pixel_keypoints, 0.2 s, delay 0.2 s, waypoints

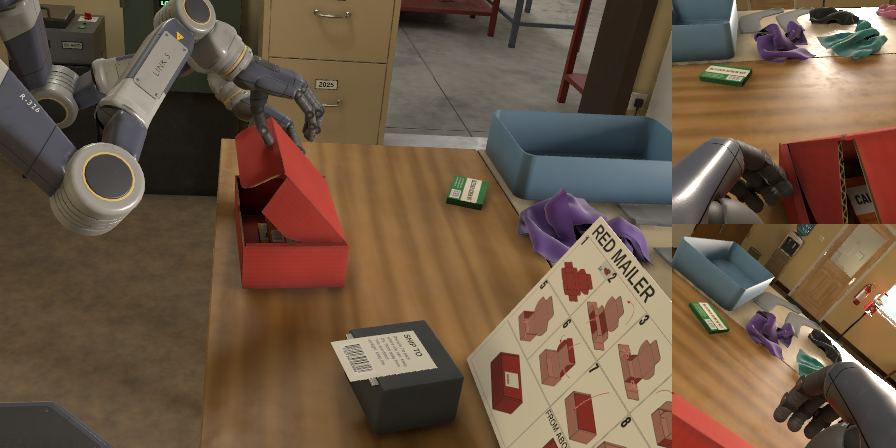R -73 -144 1199, 15 84 52, 97 -22 7, 47, tips 15 13 125, 22 75 126, 4 75 125, -13 76 121, -28 78 109. L -112 -99 1368, 3 99 -10, -96 0 -29, 38, tips 17 -23 123, 21 -76 125, 4 -77 125, -12 -78 121, -28 -80 109. Base. Camera 675, 9 -87 -49

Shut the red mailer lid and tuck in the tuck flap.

R424297515423407514455396513t500507499m500500500 L436327499418424499453426500t498506501i500499501m500500500r500500500l500500500 B500500500
